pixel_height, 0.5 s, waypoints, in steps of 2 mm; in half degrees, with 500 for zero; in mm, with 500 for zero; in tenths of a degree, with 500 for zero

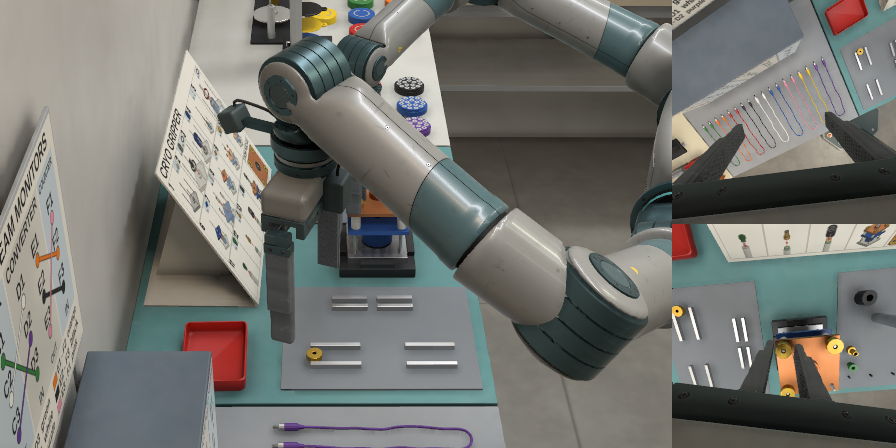R 45 1054 1558, 0 100 0, 22 0 98, 32. L -24 767 955, 0 100 0, 34 0 94, 128. Base. Camera 1979, 1 58 82, 100 -1 0

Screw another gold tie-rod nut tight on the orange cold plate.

R355199462500498500480 L306290606500500500500 B500500500
